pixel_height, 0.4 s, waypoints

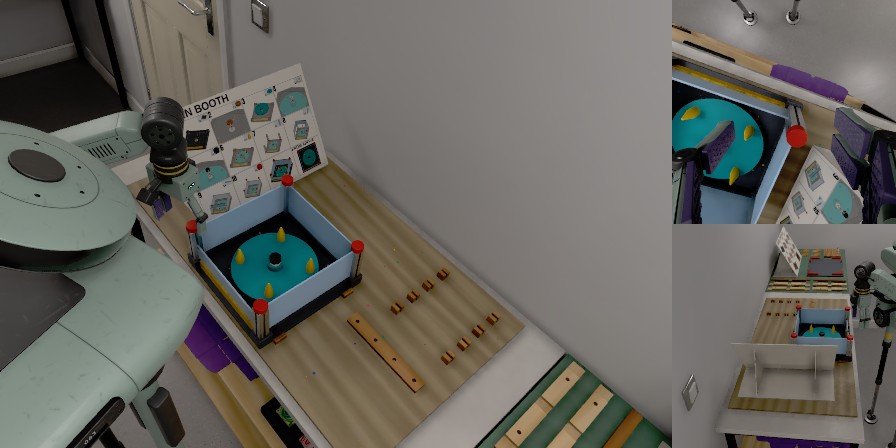R -245 801 713, 0 100 1, -87 -1 49, 90. Base. Camera 1023, 7 74 67, 100 -9 0

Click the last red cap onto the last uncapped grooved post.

R174234219499500501500 B500500500
